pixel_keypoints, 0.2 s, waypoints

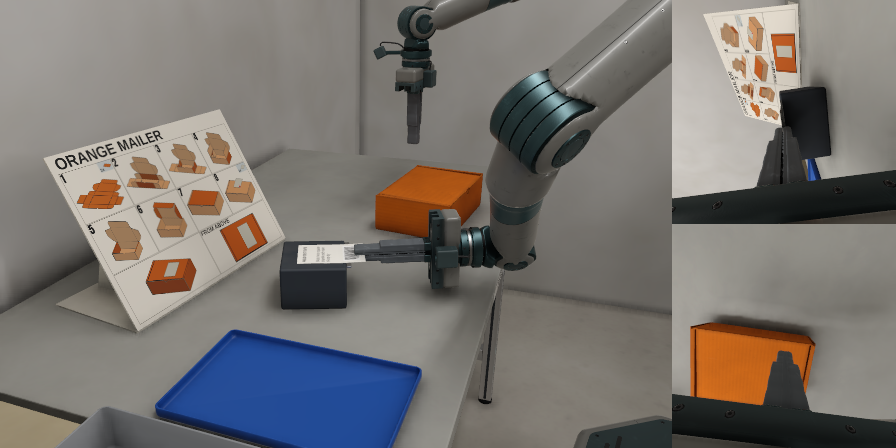R 182 -201 1443, 2 93 37, 46 -34 82, 0. L 43 49 1051, -100 5 1, 5 93 37, 0. Base. Camera 1292, -1 -93 -37

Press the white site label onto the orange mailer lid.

R578294500573372498577369502 L594525494525536494525524496 B500500499
